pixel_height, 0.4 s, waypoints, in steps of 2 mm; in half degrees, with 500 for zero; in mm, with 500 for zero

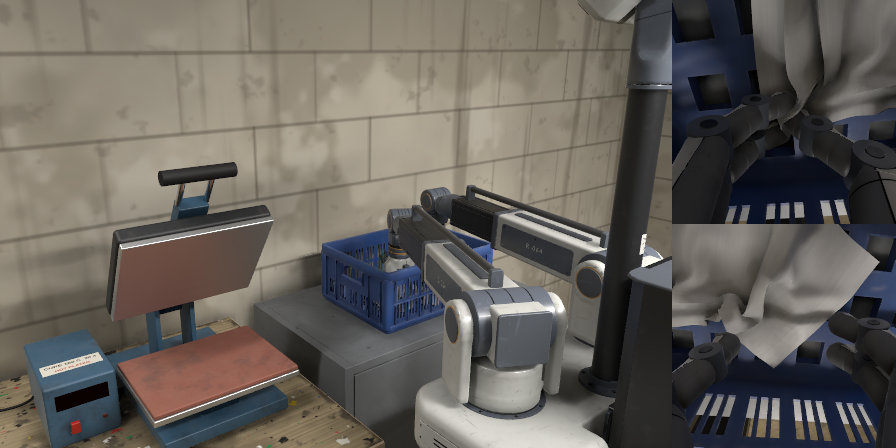R 265 629 1536, -1 100 4, 71 -2 70, 60, tips 0 -39 146, 12 38 147, -12 38 147. L 161 665 1455, -3 100 1, 90 2 44, 0, tips 0 8 145, 12 0 146, -12 -2 146. Camera 1595, 0 28 96, 100 1 0

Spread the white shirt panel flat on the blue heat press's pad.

R429283481494521510501t500500500i500500500m500500500 L396305465t500470480i500525485m500523486
